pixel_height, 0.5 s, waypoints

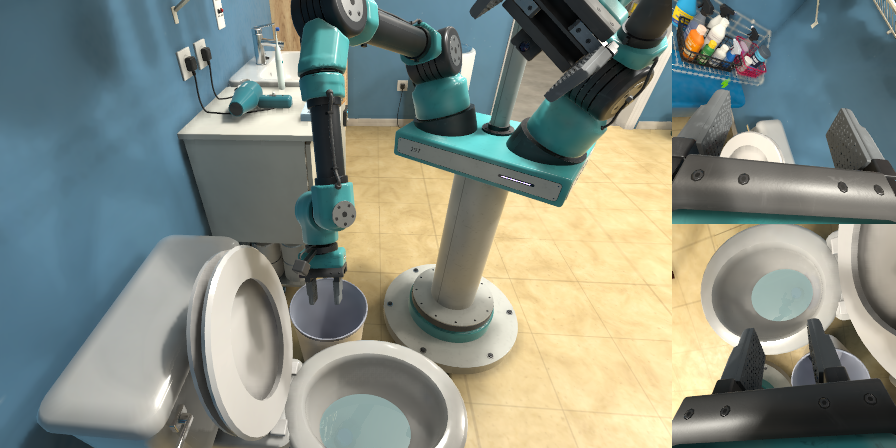R -37 599 521, 6 87 -48, -98 13 13, 44. L 174 69 359, -68 18 -71, -65 -60 47, 94. Camera 868, -1 61 79, 100 2 0

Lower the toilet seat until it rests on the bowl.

R293251364495498495492 L530037799
